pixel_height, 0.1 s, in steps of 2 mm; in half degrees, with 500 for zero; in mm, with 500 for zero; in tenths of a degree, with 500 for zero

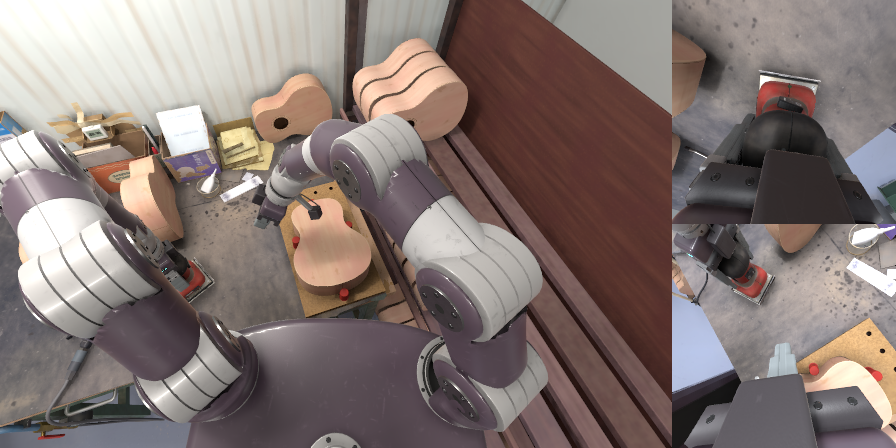R -180 651 396, -49 87 -5, 9 11 99, 0. L -421 769 310, 0 100 -1, 70 0 -72, 80. Base. Camera 1656, 0 86 52, 100 0 0

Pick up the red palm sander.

R240226506504480511501 L170268459500511500490 B500500500
